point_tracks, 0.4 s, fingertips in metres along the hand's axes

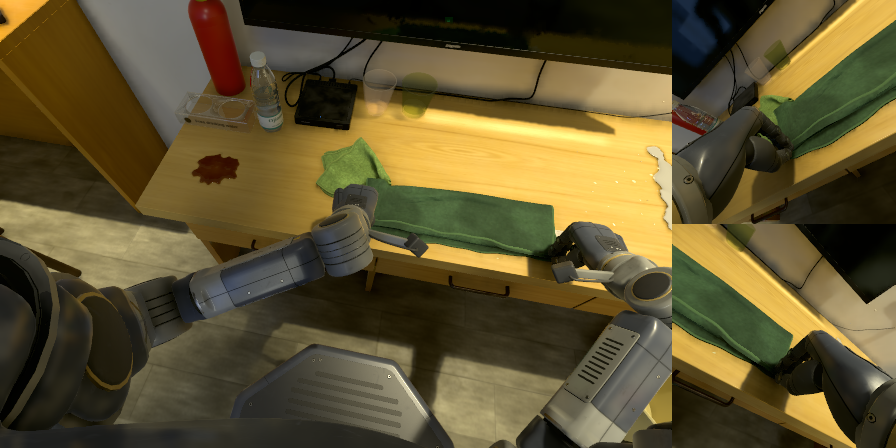R 418 59 639, 4 35 94, 19 -92 33, 0, tips 14 40 124, 20 52 126, 4 51 126, -13 50 122, -28 52 109. L 53 -5 675, 4 34 94, -20 92 -33, 0, tips 13 -41 123, 21 -48 125, 5 -55 128, -13 -50 122, -28 -51 109. Camera 1104, 0 -50 -86
0: (600.5, 234.5, 0.526)
1: (556.2, 259.5, 0.635)
2: (556.0, 249.4, 0.642)
3 thumb: (0.014, 0.040, 0.124)
4 index: (0.020, 0.052, 0.126)
5 middle: (0.004, 0.051, 0.126)
6 ring: (-0.013, 0.050, 0.122)
7 little: (-0.028, 0.052, 0.109)
10: (364.3, 195.0, 0.563)
11: (360.9, 224.9, 0.672)
12: (362.6, 215.7, 0.678)
13 thumb: (0.013, -0.041, 0.123)
14 index: (0.021, -0.048, 0.125)
15 middle: (0.005, -0.055, 0.128)
16 ring: (-0.013, -0.050, 0.122)
17 little: (-0.028, -0.051, 0.109)

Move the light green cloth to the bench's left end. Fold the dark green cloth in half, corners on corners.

0: (602.9, 247.1, 0.516)
1: (557.7, 275.4, 0.622)
2: (557.2, 255.0, 0.635)
3 thumb: (0.015, 0.030, 0.124)
4 index: (0.022, 0.065, 0.125)
5 middle: (0.004, 0.064, 0.125)
6 ring: (-0.013, 0.062, 0.122)
7 little: (-0.028, 0.064, 0.109)
10: (361.3, 206.4, 0.553)
11: (357.3, 239.8, 0.659)
12: (360.8, 220.8, 0.672)
13 thumb: (0.016, -0.030, 0.124)
14 index: (0.021, -0.066, 0.125)
15 middle: (0.003, -0.065, 0.125)
16 ring: (-0.013, -0.062, 0.122)
17 little: (-0.027, -0.063, 0.109)
